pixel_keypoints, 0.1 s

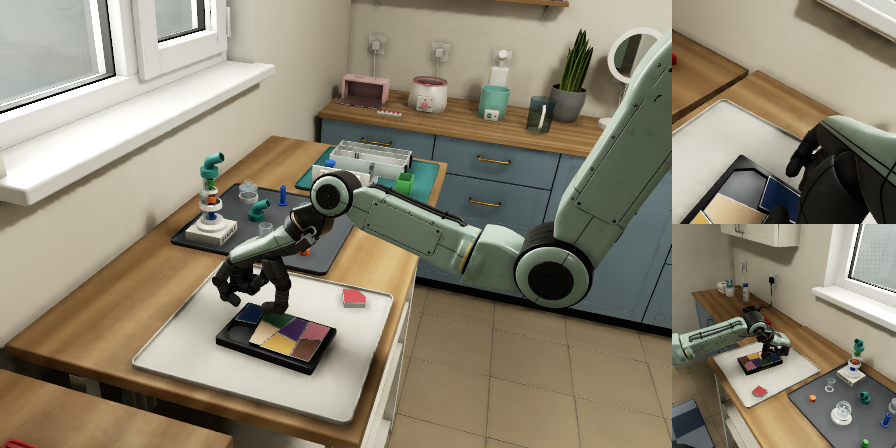R -148 150 976, -12 95 30, -95 -20 24, 23, tips 22 27 129, 23 85 130, 8 53 89, -13 48 80. Camera 1450, 6 -88 -46

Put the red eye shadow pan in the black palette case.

R427524501434625500410614505t500497499i499503500m500500499r500500500
